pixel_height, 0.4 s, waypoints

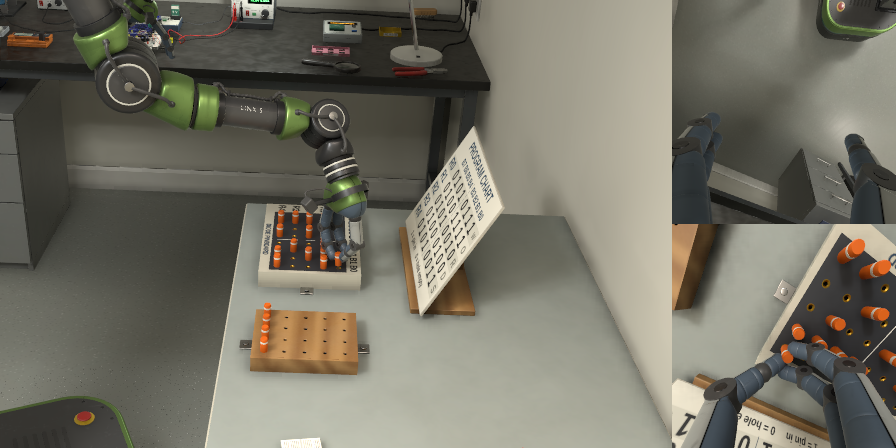R 52 832 1439, 0 100 0, -59 0 81, 0, tips 0 -7 143, 12 12 146, -12 0 142. L -455 757 2269, 0 100 0, -91 0 -41, 126, tips 0 75 145, 12 -74 147, -12 -74 147. Base. Camera 895, 2 47 88, 100 -5 0

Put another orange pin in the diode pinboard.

R342260049500500500500t500505498i500493497m500498499 L141053138500500500500 B500500500
